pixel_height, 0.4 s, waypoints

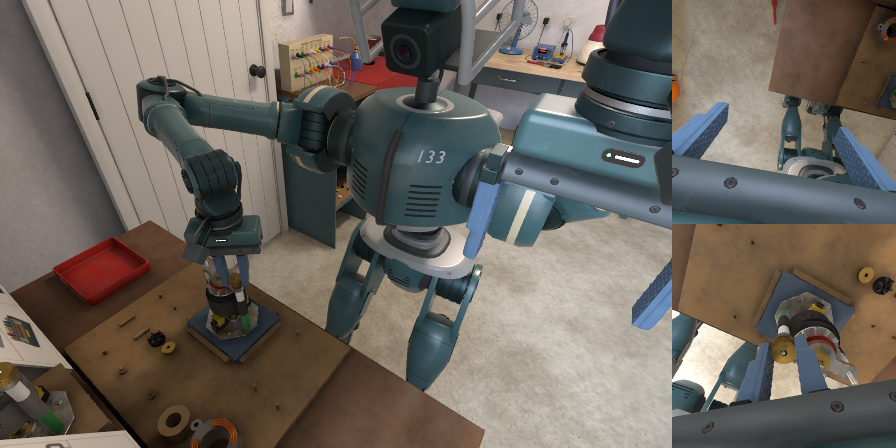R -173 459 435, 1 100 0, -100 1 -8, 23. L 170 192 191, 0 100 0, -82 0 57, 110. Base. Camera 640, 1 61 79, 100 -1 0

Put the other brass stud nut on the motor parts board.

R231267209500503500489 L551271448 B500500500
